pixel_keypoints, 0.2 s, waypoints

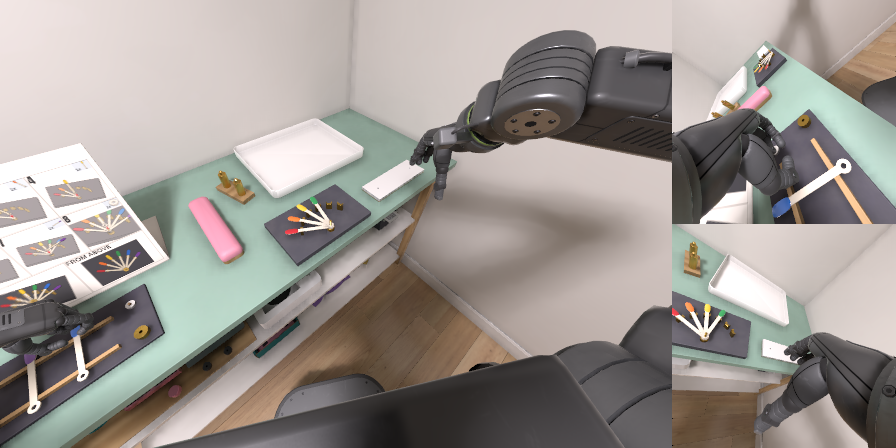R 166 -88 412, 0 64 77, -18 -76 63, 81, tips 13 -10 103, 18 89 104, 3 90 105, -11 90 102, -24 88 86. L -474 207 409, 1 63 78, -72 54 -43, 6, tips 15 -26 91, 15 -53 92, 5 -36 62, -8 -34 56, -18 -32 50. Base. Camera 1335, 0 -64 -77

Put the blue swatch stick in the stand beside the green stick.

R615327500 L164664544227698530248679535t500500500i500500500m500500499r500500500l500500500 B500500500
